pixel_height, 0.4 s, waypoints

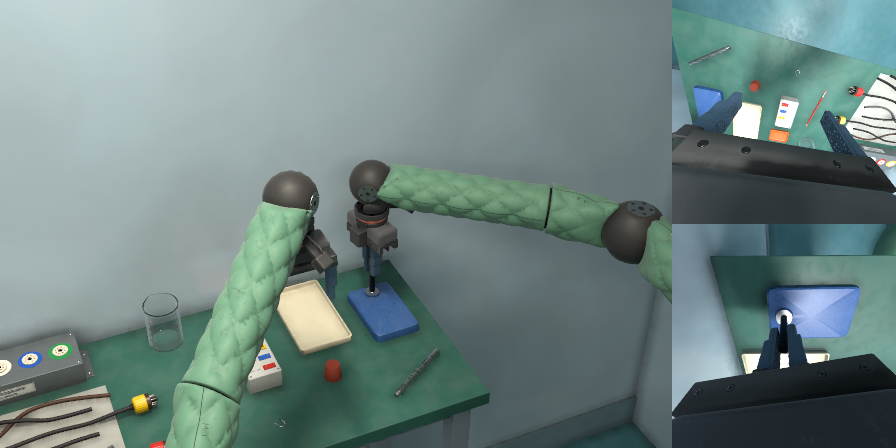R 44 1275 1633, 0 100 0, 58 0 -81, 11. L -92 1088 1306, 0 100 0, -92 0 -38, 110. Camera 1364, -1 58 81, 100 2 0

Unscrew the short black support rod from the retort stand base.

R371266088500396500489 L296300275500500500500
